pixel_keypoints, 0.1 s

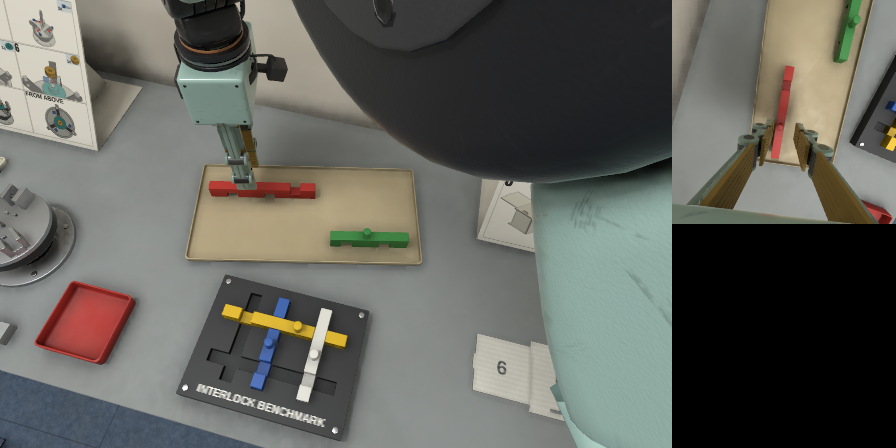R -156 -98 733, -2 51 86, 2 86 -51, 38. Base. Camera 688, 3 -49 -87

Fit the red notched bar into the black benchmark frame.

R397346518412398516408437518 B500500500
